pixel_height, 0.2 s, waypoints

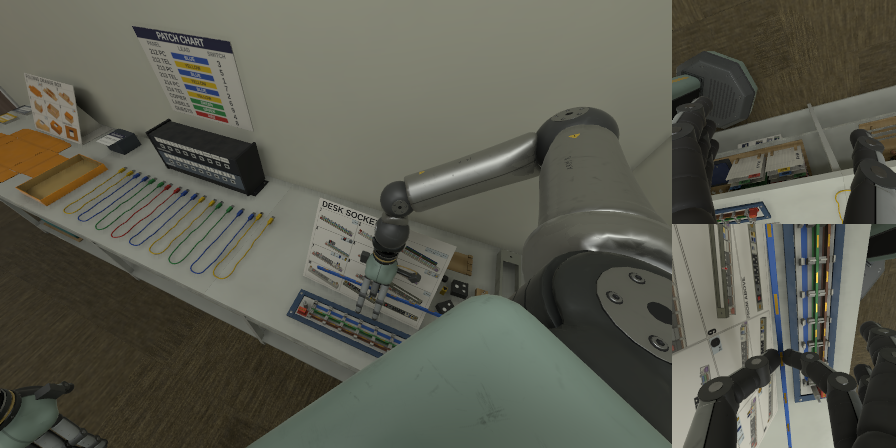R 114 681 332, -4 99 -10, -41 -11 -91, 0, tips 0 -12 144, 23 77 145, 0 5 145, -23 78 145. L -504 629 32, 1 100 0, -71 1 70, 126, tips 0 76 145, 23 -74 147, 0 -74 147, -23 -74 147. Base. Head -30 50. Camera 839, 0 77 64, 100 0 0

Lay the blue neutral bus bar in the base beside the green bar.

R371307107500500501500t500514493i500500500m500480489 L073419211500500500500i500500500m500500500r500500500 B500500500
